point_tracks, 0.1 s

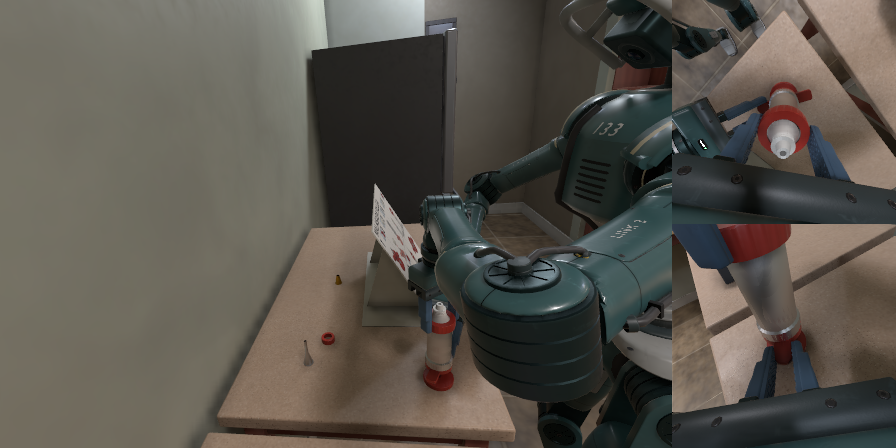R 227 261 680, -39 79 -48, -85 -11 51, 19. L 195 177 607, 10 93 36, -89 25 -39, 56. Base. Camera 555, -10 -93 -36
0: (455.6, 296.3, 0.738)
1: (453.2, 350.5, 0.670)
2: (434.0, 344.8, 0.690)
10: (440.4, 260.8, 0.563)
11: (423.2, 325.1, 0.592)
12: (454.2, 310.4, 0.622)
base: (0.000, 0.000, 0.000)

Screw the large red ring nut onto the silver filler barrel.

0: (455.6, 296.3, 0.738)
1: (448.9, 349.1, 0.674)
2: (439.0, 346.2, 0.685)
10: (440.7, 260.7, 0.564)
11: (423.3, 323.8, 0.596)
12: (454.9, 311.3, 0.619)
